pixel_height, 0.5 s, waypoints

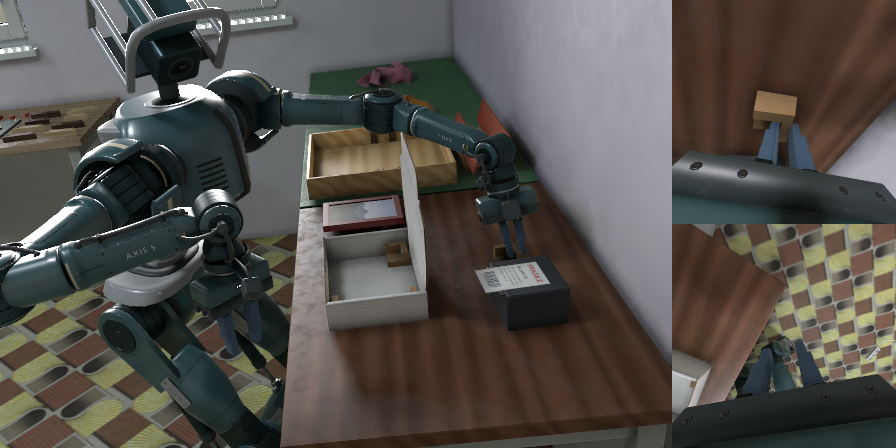R -211 599 821, -1 100 0, -72 -1 -70, 32. L 284 713 1193, 15 97 -21, 99 -14 7, 14. Base. Camera 747, -5 46 89, 99 12 0

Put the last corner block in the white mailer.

R242338148 L499212098501483503498 B500500500
